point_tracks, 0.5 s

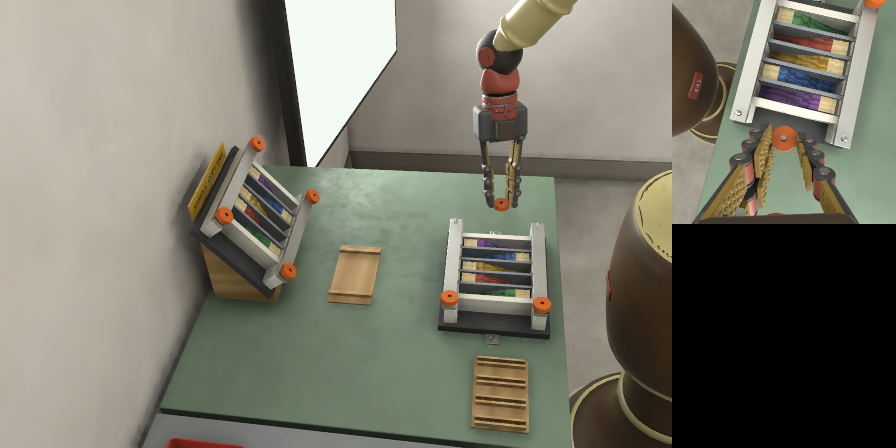R 321 -56 1421, 10 91 40, -99 12 -2, 27. Base. Camera 1022, -8 -76 -65
0: (499.3, 135.3, 1.372)
1: (512.0, 192.9, 1.421)
2: (487.9, 195.8, 1.420)
base: (0.000, 0.000, 0.000)

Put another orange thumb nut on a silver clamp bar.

0: (533.2, 146.9, 1.352)
1: (546.3, 202.7, 1.405)
2: (529.0, 208.2, 1.397)
